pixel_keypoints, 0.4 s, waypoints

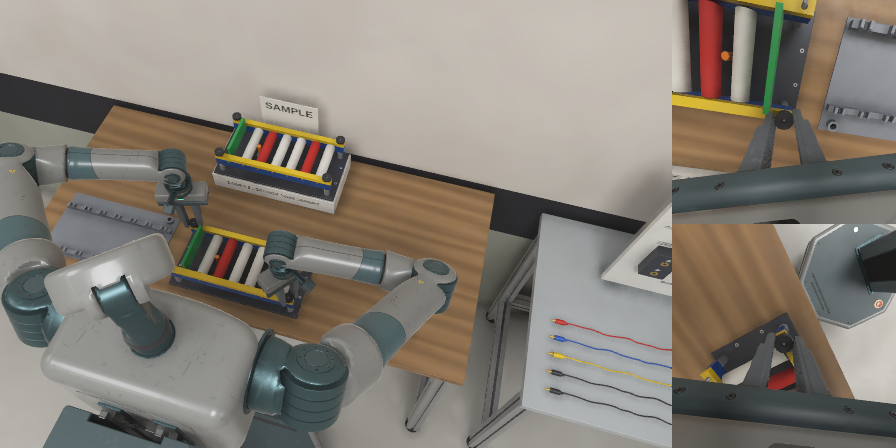R -125 191 1451, -1 52 85, -80 51 -33, 26. L -403 -6 1568, -2 52 85, -100 2 -3, 27. Base. Camera 2235, 1 -52 -86

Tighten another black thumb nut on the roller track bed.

R449577500455604497448610503 L348459500348501496367489504 B500500500
